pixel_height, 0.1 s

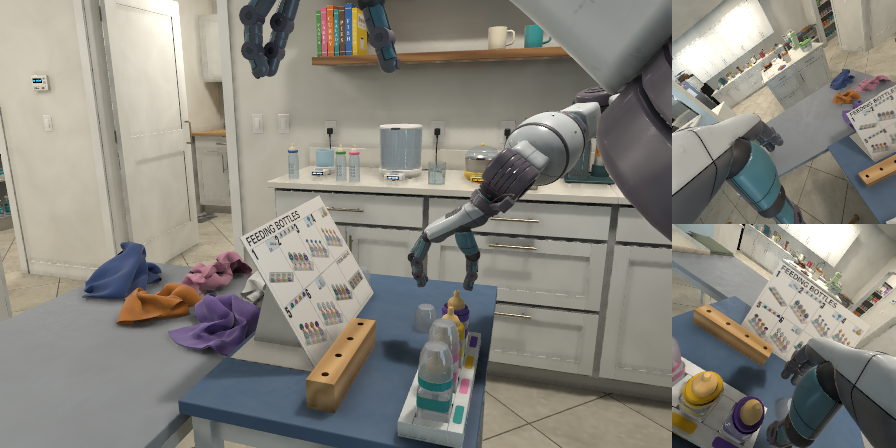R 221 389 1021, 0 100 0, -94 0 34, 74, tips 21 11 153, 30 105 155, 6 105 155. L -11 -34 602, 0 100 0, 96 0 -29, 119, tips 22 14 152, 30 -130 154, 6 -130 154. Base. Camera 535, 0 25 97, 100 2 0

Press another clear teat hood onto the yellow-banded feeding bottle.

R433287111500500500501t500499500i500500500m500500500 L323059568500500500500 B500500500
